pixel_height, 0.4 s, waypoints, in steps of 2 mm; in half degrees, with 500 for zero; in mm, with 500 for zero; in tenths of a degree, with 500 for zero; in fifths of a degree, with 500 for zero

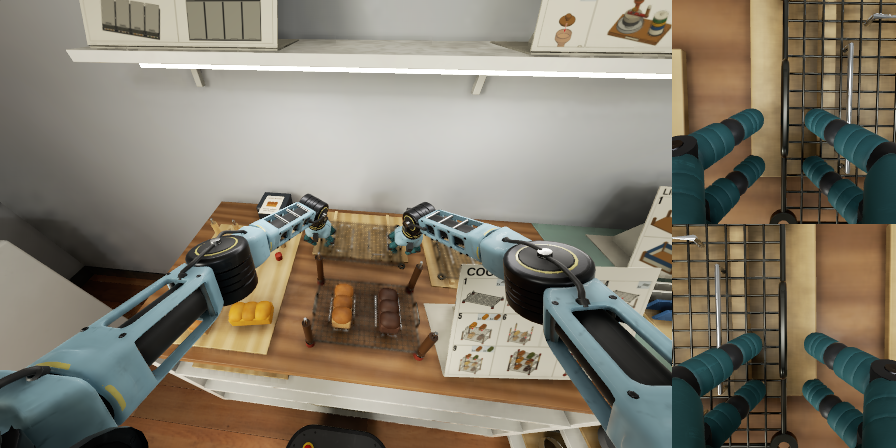R 233 612 515, 4 94 33, 99 0 -12, 27, tips 19 -22 131, 19 21 131, -19 21 131, -19 -21 131. L -55 612 553, 4 94 34, 99 0 -12, 26, tips 19 21 131, 19 -21 131, -19 -21 131, -19 22 131. Base. Head 6 44. Camera 1514, 0 70 72, 100 0 0

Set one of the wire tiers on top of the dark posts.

R401246451500500500492t500506500i500495500m500495500r500506500 L320238451500500500492t500494500i500505500m500505500r500495500 B500500500 E500500
